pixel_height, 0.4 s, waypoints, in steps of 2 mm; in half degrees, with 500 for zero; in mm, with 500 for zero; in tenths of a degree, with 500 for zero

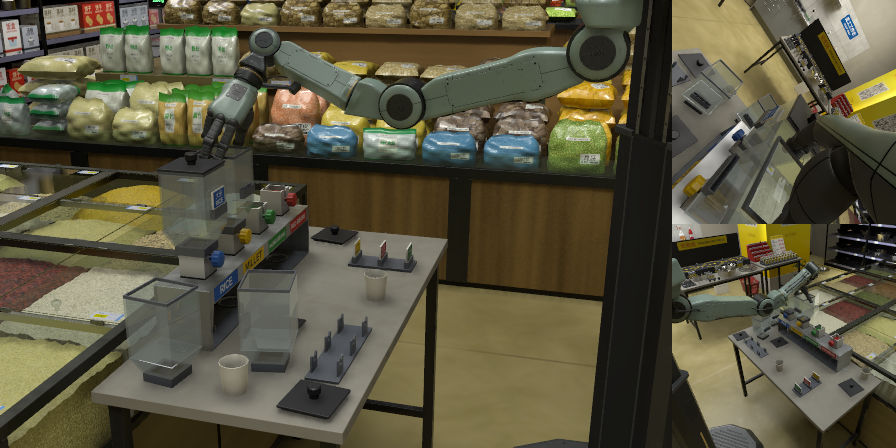R -252 431 1775, -32 94 10, -30 0 -95, 115, tips 20 -14 147, 31 123 150, 8 126 150, -13 48 77. Base. Camera 1512, 0 32 95, 100 1 0

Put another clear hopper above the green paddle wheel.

R222141556500499499500t500501500i500503499m500500500r500500503 B500500500
